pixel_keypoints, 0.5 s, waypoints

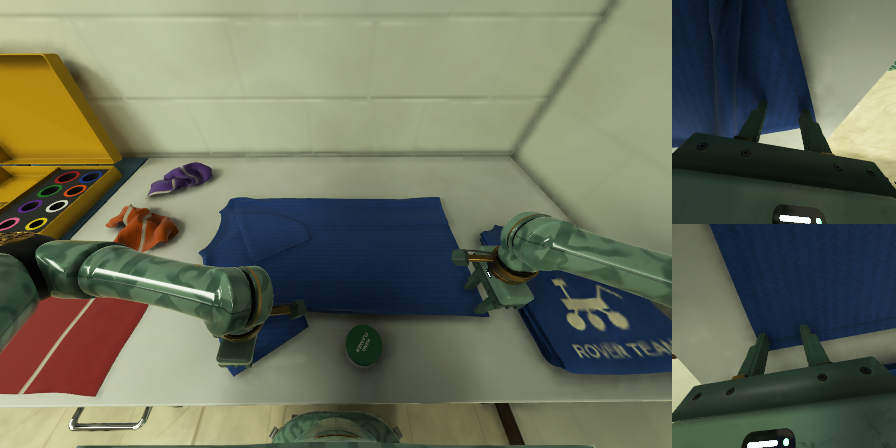R 311 163 499, 0 67 75, -1 -74 67, 44. L -173 229 438, -22 65 73, 2 75 -66, 45. Base. Head 0 49. Camera 1301, 0 -66 -75

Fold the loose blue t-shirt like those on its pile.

R665568511 L407644510 B500500500 E500500
